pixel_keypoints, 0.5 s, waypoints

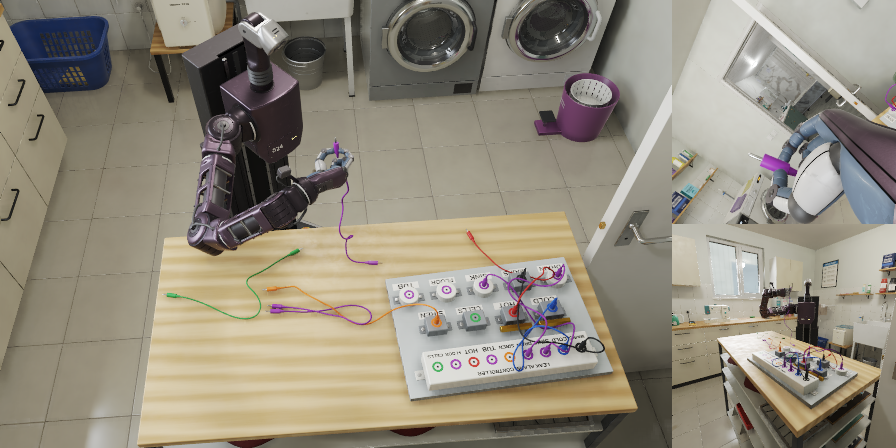R 5 -171 1390, 18 -83 53, 98 13 -13, 2, tips 15 28 90, 17 47 91, 6 38 52, -9 36 47, -18 35 42. Base. Camera 1427, -3 -61 -79

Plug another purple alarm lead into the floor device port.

R492457511500395511506395512t501507497i500492495m500500500r500500500l501499501
